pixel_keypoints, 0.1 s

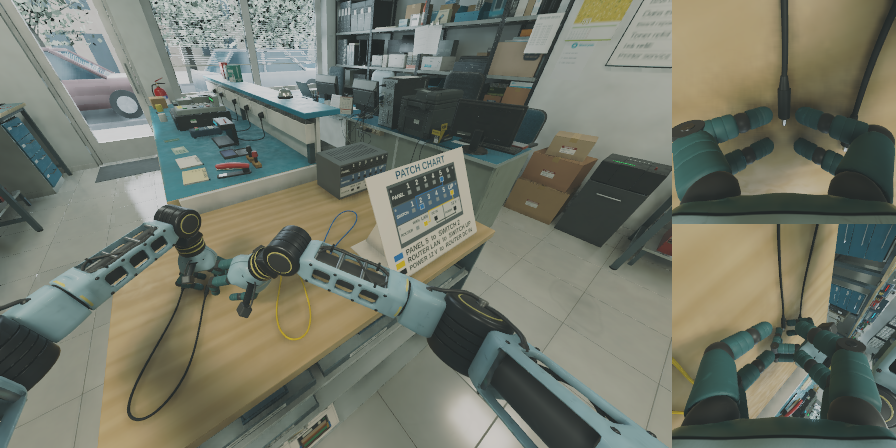R -242 139 516, -73 43 54, -69 -47 -56, 23, tips 19 -20 131, 19 19 131, -19 19 131, -19 -19 131. L -352 169 646, 0 80 60, -97 14 -18, 19, tips 19 18 109, 19 -18 109, -19 -18 109, -19 18 109. Base. Camera 1357, 0 -80 -60

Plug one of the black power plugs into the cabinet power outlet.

R421565500402596504382585496t500500500i500500500m500500500r500500500 L359543501369591502381587499t500495500i500505500m500505500r500495500 B500500500
